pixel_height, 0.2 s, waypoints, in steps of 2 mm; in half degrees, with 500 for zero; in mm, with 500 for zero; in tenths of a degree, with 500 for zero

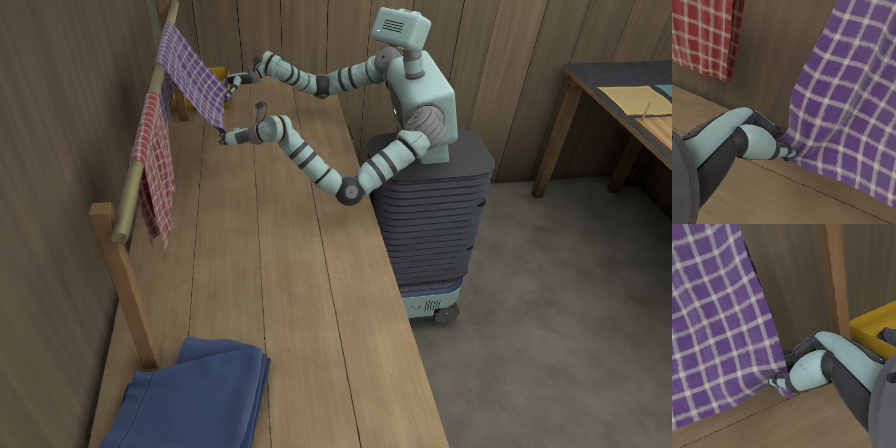R -361 885 1696, -35 43 -83, -91 6 42, 0, tips 14 30 105, 18 42 105, 4 39 105. L -322 887 1426, -57 44 70, 75 -7 66, 0, tips 13 -38 105, 19 -43 106, 3 -38 106. Base. Camera 1893, 2 66 75, 100 -4 0

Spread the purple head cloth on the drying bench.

R236098495503500484500t504540476i496475485m501488492 L236140494502501484501t506460475i495528483m502514491 B500500501
